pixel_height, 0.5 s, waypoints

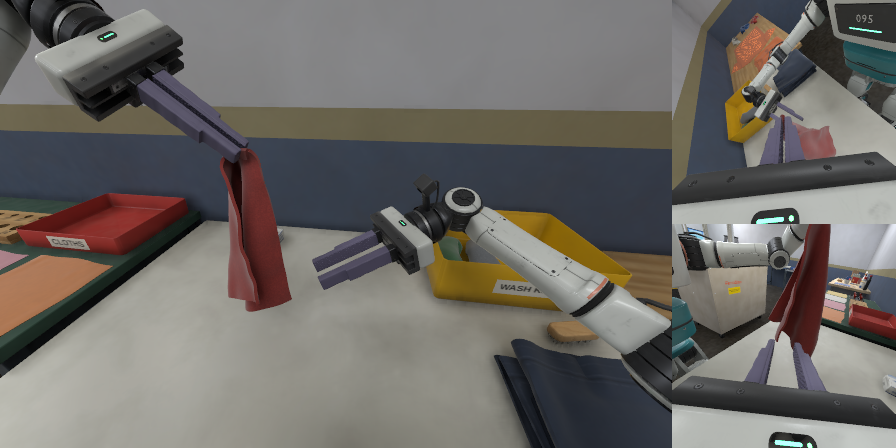R -20 269 329, -91 32 -26, -28 0 96, 35. L -128 65 321, 77 63 -7, -43 43 -79, 4. Base. Head 0 29. Camera 462, 0 48 88, 100 0 0

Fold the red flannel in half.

R298281186500495500493 L233146397500500500501 B500500500 E501500
